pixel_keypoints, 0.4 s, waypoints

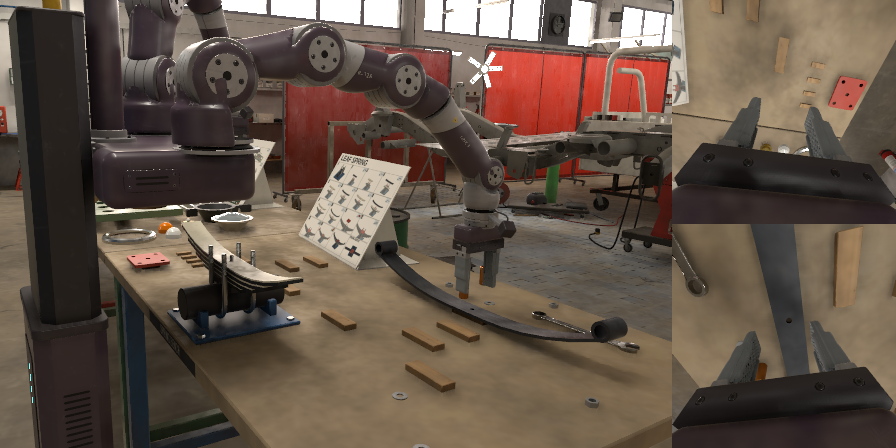R 284 120 1190, -1 98 21, -85 10 -51, 64. L -283 -163 1550, -2 98 19, -85 8 -52, 58. Base. Camera 425, 2 -98 -20

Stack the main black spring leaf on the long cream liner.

R639522502649603499622612502 L392338500 B500500500
